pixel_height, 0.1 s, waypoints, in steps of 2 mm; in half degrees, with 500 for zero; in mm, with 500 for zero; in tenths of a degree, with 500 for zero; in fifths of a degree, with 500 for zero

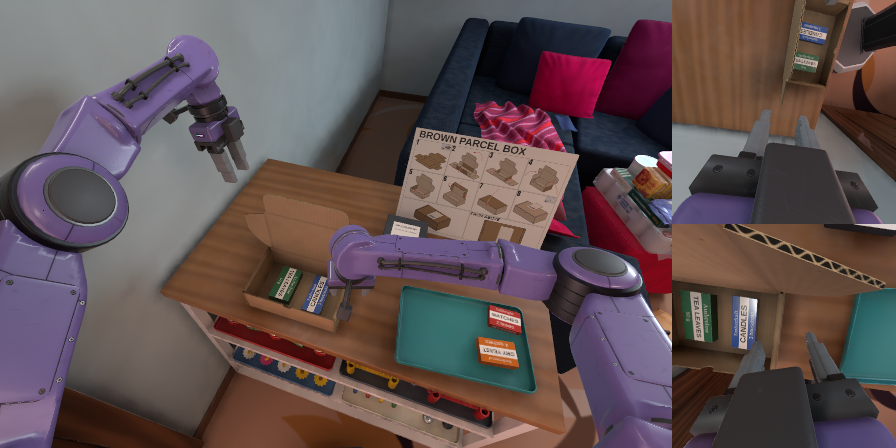R 30 628 358, -1 98 21, 100 1 0, 60. L -217 411 524, 14 99 -9, -32 -4 -95, 38. Base. Head -2 48. Camera 1530, 0 75 67, 100 0 0

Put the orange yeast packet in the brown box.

R430315446500414500514 L235170559500500500500 B500500500 E499500
